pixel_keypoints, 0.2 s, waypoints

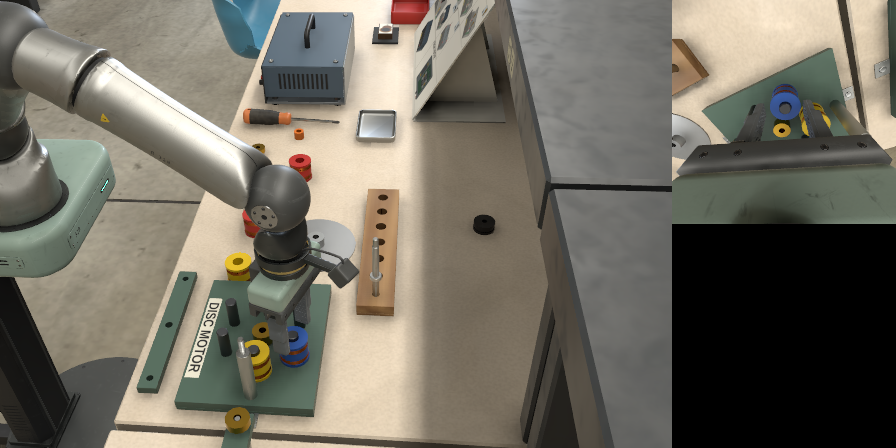R -59 143 951, 4 77 64, -43 59 -69, 50. Camera 782, -4 -77 -64

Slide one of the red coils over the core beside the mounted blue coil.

R454521500472596500448647500
